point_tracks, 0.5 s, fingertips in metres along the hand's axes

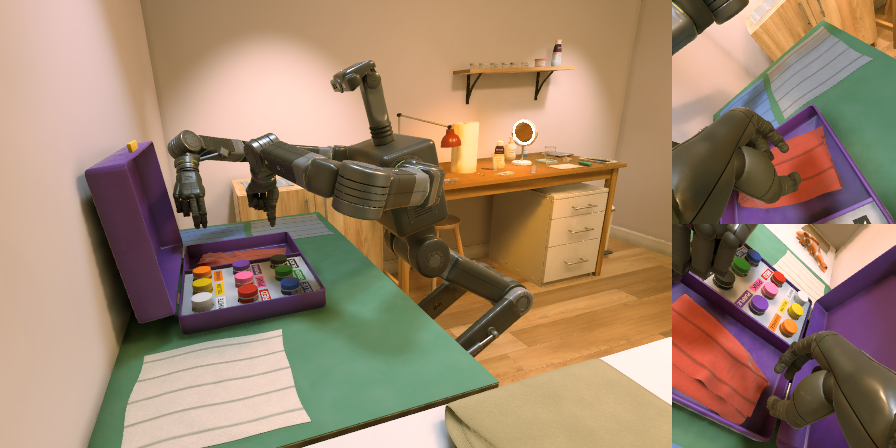R -370 -7 1090, 5 95 31, 31 28 -91, 29, tips 16 25 124, 24 68 125, 6 69 125, -10 40 66, -22 39 60. L -175 -13 1077, 5 95 31, 31 28 -91, 16, tips 15 -25 124, 15 -68 125, 7 -43 74, -10 -40 66, -22 -39 60. Base. Camera 440, -4 -95 -31
0: (192.7, 177.2, 1.053)
1: (199.7, 218.1, 1.112)
2: (199.7, 223.0, 1.068)
3 thumb: (0.016, 0.025, 0.124)
4 index: (0.024, 0.068, 0.125)
5 middle: (0.006, 0.069, 0.125)
6 ring: (-0.010, 0.040, 0.066)
7 little: (-0.022, 0.039, 0.060)
10: (265.7, 174.2, 1.040)
11: (271.2, 219.9, 1.061)
12: (269.0, 216.4, 1.093)
13 thumb: (0.015, -0.025, 0.124)
14 index: (0.015, -0.068, 0.125)
15 middle: (0.007, -0.043, 0.074)
16 ring: (-0.010, -0.040, 0.066)
17 little: (-0.022, -0.039, 0.060)
base: (0.000, 0.000, 0.000)

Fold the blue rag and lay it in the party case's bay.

3 thumb: (0.015, 0.025, 0.124)
7 little: (-0.021, 0.039, 0.060)
10: (265.8, 174.2, 1.040)
11: (273.9, 224.1, 1.025)
12: (266.8, 212.5, 1.130)
13 thumb: (0.015, 0.012, 0.123)
14 index: (0.022, -0.105, 0.125)
15 middle: (0.006, -0.100, 0.126)
